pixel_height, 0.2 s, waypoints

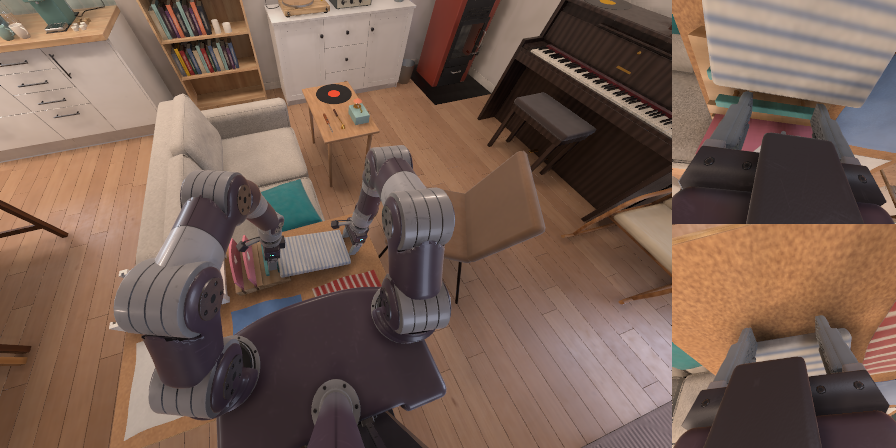R 53 838 418, -21 97 -8, 29 -1 -96, 72. L -237 775 332, -21 97 -8, 29 -1 -96, 72. Base. Camera 859, 0 85 52, 100 0 0

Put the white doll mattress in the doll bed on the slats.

R348243018500500500500 L270256081500500500500 B500500500
